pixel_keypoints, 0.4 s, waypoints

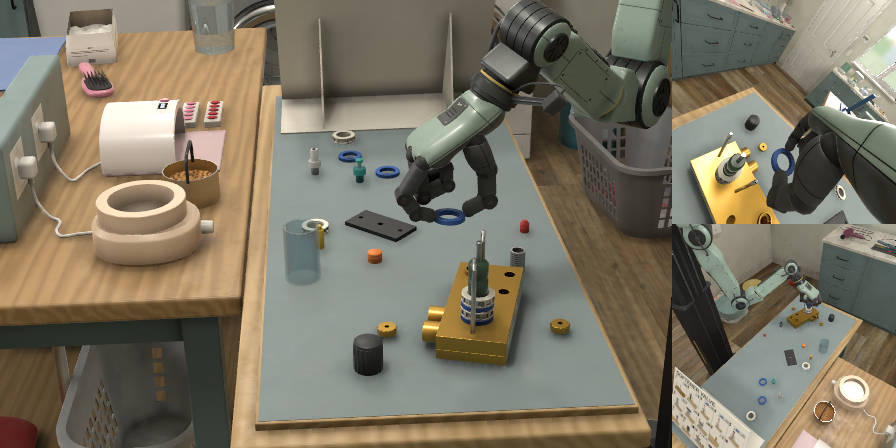R 146 -7 1462, 6 89 45, -98 15 -16, 22, tips 22 28 129, 23 83 130, 8 54 76, -13 51 68. Base. Camera 808, -3 -90 -44

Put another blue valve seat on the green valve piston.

R638390468648517468629522470t501506498i501494498m500500500r500500500 B500500500
